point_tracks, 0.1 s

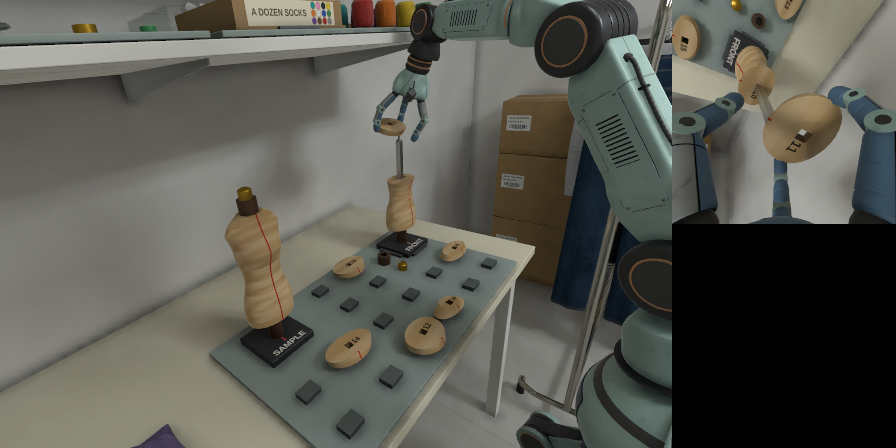R 166 -261 949, -20 76 62, -73 -54 42, 102, tips 0 -56 148, 55 27 147, -54 26 147. Base. Camera 569, -10 -90 -41
0: (411.4, 81.6, 0.875)
1: (415.2, 136.1, 0.923)
2: (378.7, 117.1, 0.974)
3: (0.000, -0.056, 0.148)
4: (0.055, 0.027, 0.147)
5: (-0.054, 0.026, 0.147)
base: (0.000, 0.000, 0.000)

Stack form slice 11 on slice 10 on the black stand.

0: (412.9, 83.8, 0.901)
1: (414.0, 135.5, 0.953)
2: (382.8, 118.8, 0.998)
4: (0.041, 0.024, 0.148)
5: (-0.040, 0.023, 0.147)
